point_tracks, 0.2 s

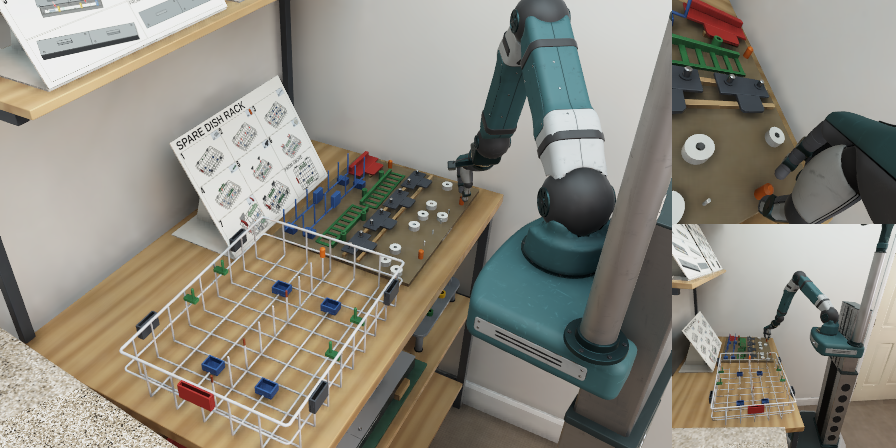R 321 -80 1736, 0 81 58, -9 -58 81, 11, tips 15 28 124, 15 65 126, 7 44 74. Base. Camera 998, 0 -81 -58
0: (467.8, 149.8, 1.666)
1: (463.8, 194.7, 1.724)
2: (460.9, 188.0, 1.749)
3: (0.015, 0.028, 0.124)
4: (0.015, 0.065, 0.126)
5: (0.007, 0.044, 0.074)
base: (0.000, 0.000, 0.000)

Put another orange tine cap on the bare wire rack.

0: (466.4, 155.1, 1.675)
1: (462.5, 199.6, 1.732)
2: (459.6, 192.8, 1.757)
3: (0.015, 0.029, 0.124)
4: (0.015, 0.066, 0.126)
